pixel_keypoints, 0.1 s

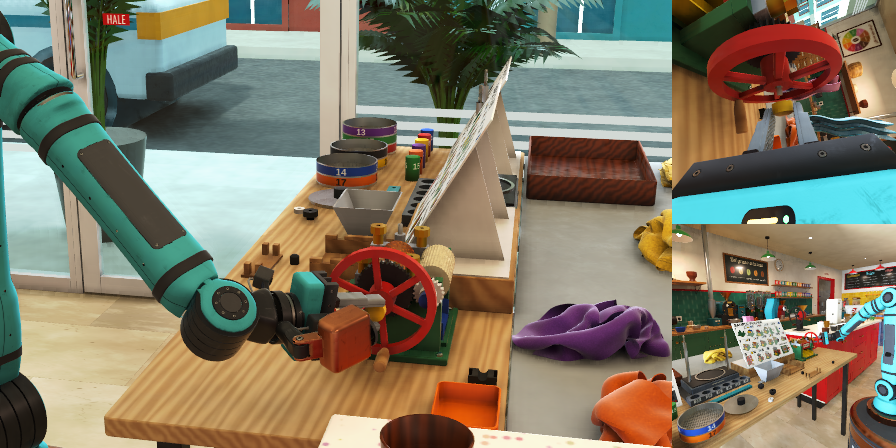R 49 122 1373, 88 0 47, 18 -93 -32, 26. Base. Camera 1414, 1 -96 -30

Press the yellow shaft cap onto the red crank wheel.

R456637501533642498536622504 B500500500
